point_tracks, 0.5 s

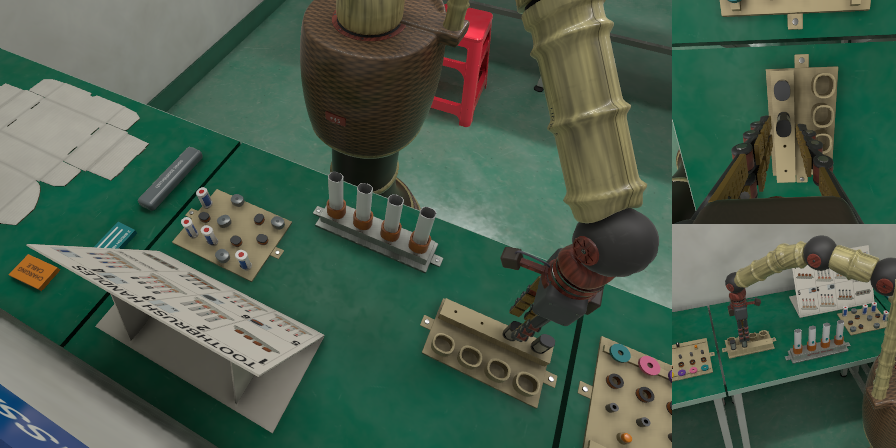R 325 171 700, 1 54 84, -45 75 -48, 32. Base. Camera 787, -2 -55 -84
0: (553.0, 294.1, 0.600)
1: (525.8, 308.8, 0.713)
2: (519.0, 334.7, 0.688)
base: (0.000, 0.000, 0.000)

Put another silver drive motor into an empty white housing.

0: (547.7, 298.6, 0.613)
1: (522.5, 312.3, 0.726)
2: (515.4, 337.7, 0.701)
